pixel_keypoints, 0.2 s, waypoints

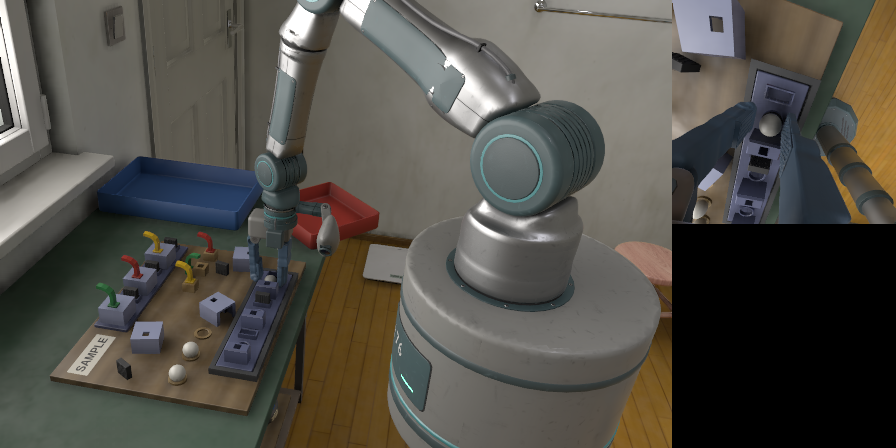R -119 113 1271, -6 87 48, 98 14 -12, 35. Base. Camera 777, 7 -87 -49

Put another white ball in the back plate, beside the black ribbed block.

R443492491429564491455570491
